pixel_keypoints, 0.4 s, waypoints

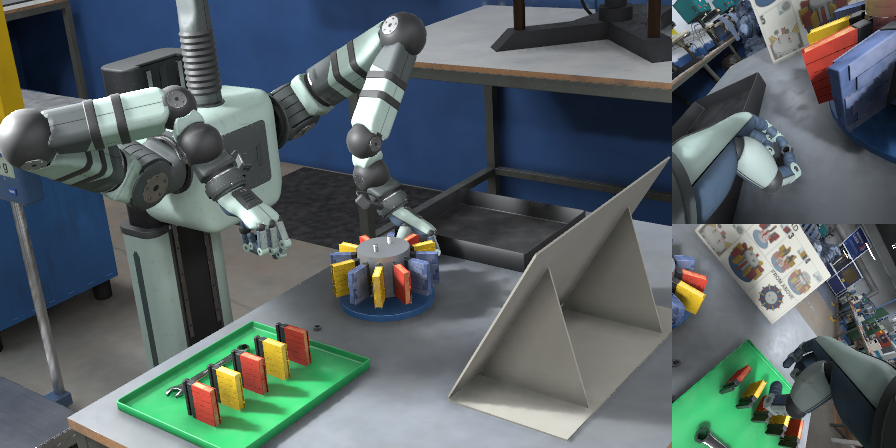R -106 53 1527, 11 92 36, 76 15 -63, 13, tips 14 21 90, 14 58 91, 5 36 62, -8 34 55. L 157 81 1887, -1 100 3, -97 -2 25, 3, tips 15 -28 90, 15 -50 91, 5 -37 53, -8 -27 57. Base. Camera 784, -9 -92 -37

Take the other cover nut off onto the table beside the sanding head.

R420441500422547501440552499t500500500i500500501m500500500r500500500 L581470500573563501587563500t500501500i500498500m500500501r500500499 B500500500
